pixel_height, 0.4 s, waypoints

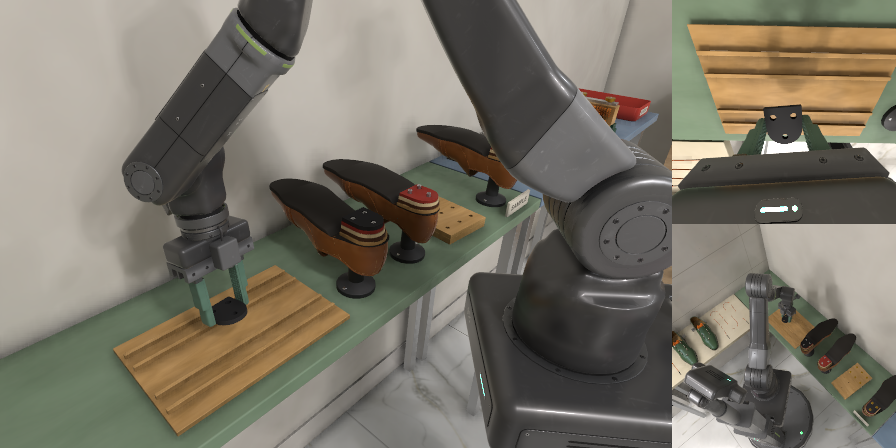R -163 439 516, 11 99 -12, 64 2 77, 50. Camera 519, 0 50 86, 100 0 0

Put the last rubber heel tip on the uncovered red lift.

R290232160505504504490
